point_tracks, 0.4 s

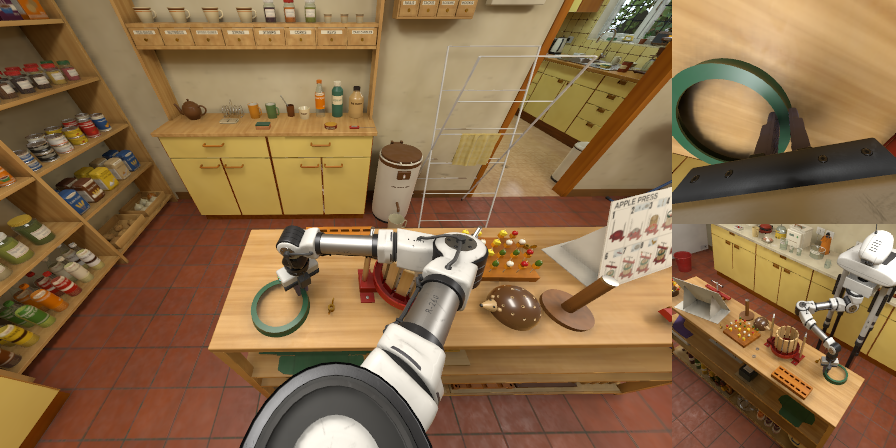R -108 206 708, 0 72 69, 81 -40 42, 15. Base. Head 0 44. Camera 669, 0 -72 -69
0: (296.4, 265.7, 0.624)
1: (295.8, 291.1, 0.700)
2: (305.6, 285.2, 0.715)
base: (0.000, 0.000, 0.000)
head: (0.000, 0.768)

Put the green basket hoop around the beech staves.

0: (296.0, 264.1, 0.619)
1: (297.6, 288.5, 0.698)
2: (303.3, 285.1, 0.706)
